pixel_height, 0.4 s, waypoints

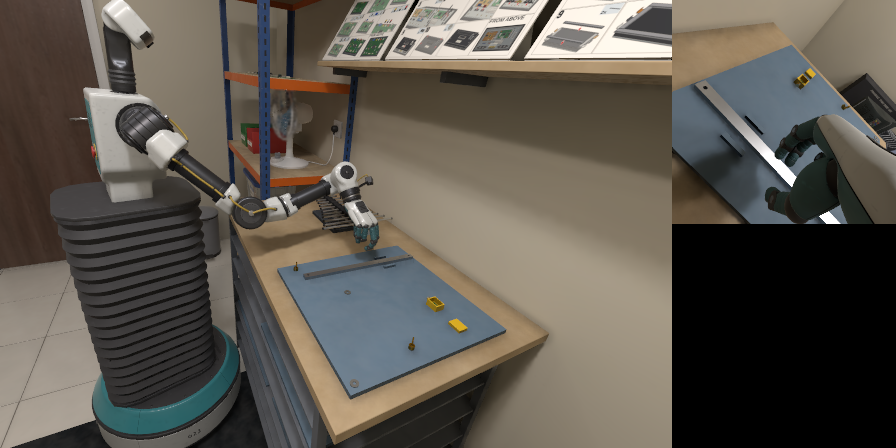R 129 466 875, 1 100 0, 65 -1 -76, 32, tips 15 23 124, 23 71 125, 6 70 125, -10 41 66, -22 39 60. Base. Camera 542, 4 42 91, 100 -9 0

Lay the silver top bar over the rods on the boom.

R363255052500529501499t500501500i500500500m500500500r500500500l500500500 B500500500
